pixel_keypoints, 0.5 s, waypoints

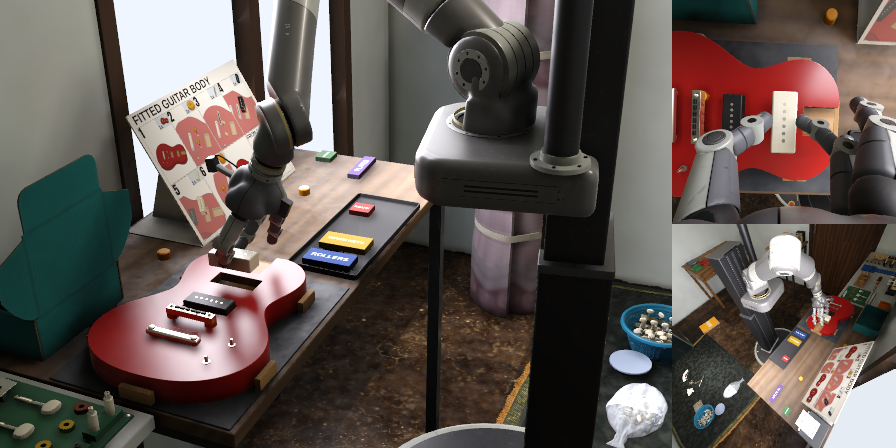R -180 45 1588, -35 75 56, 42 -41 81, 29, tips 0 -27 176, 30 94 176, 0 25 178, -30 95 176. Base. Camera 855, -3 -89 -45

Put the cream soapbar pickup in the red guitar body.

R418475504393558508403545500t500517494i500500500m500474490r500500500 B500500500
